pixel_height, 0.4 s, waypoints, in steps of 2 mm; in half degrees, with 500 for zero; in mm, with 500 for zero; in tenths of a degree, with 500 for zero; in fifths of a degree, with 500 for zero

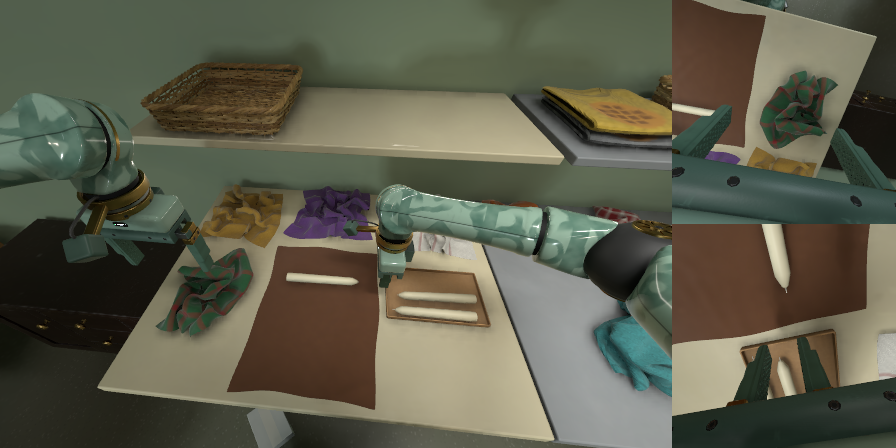R 110 516 336, 0 100 0, 9 0 100, 30. L -266 341 252, 0 100 1, -99 0 11, 110. Base. Head 6 46. Camera 1406, 0 72 70, 100 0 0

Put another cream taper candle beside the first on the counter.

R436286438499497499500 L169258532 B500500500
